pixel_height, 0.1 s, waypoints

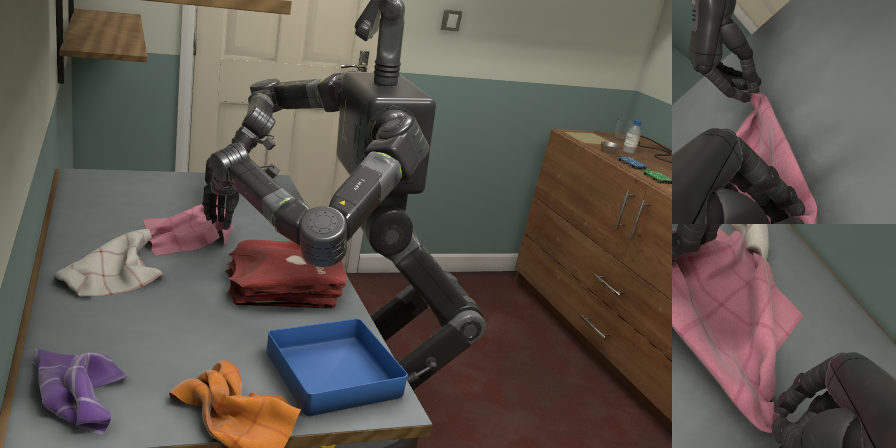R -218 740 1804, 0 100 1, -84 1 -55, 0, tips 17 56 120, 21 66 126, 4 41 123, -13 49 122, -27 50 110. L -177 730 1605, 1 100 0, 26 0 -97, 0, tips 16 -36 123, 22 -49 125, 5 -48 126, -13 -47 122, -28 -49 109. Base. Camera 784, 5 40 92, 99 -13 0

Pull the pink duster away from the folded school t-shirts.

R217197032499500501500t503525483i498476491m501494497l500500500 L218227037500498501500t504465482i496523488m500512493r500500500l500500500 B500500500
